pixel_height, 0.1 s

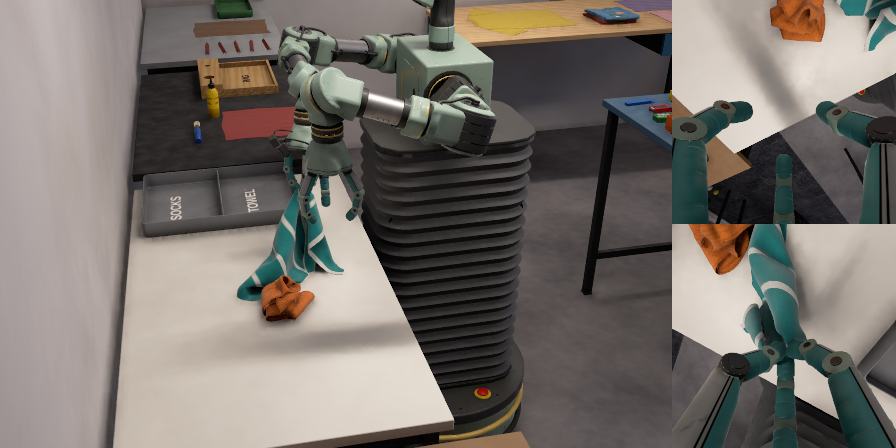R -93 788 1671, -8 98 -21, -17 19 97, 2, tips 0 -6 148, 9 6 148, -8 7 148. L -27 698 1373, 0 100 0, -17 0 99, 68, tips 0 42 146, 36 -21 147, -36 -21 147. Base. Camera 977, -1 47 88, 100 2 0

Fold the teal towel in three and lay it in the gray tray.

R299188166513500496529t500527482i470482474m530480474 L326212263500500500500t500500500i500500499m500500499
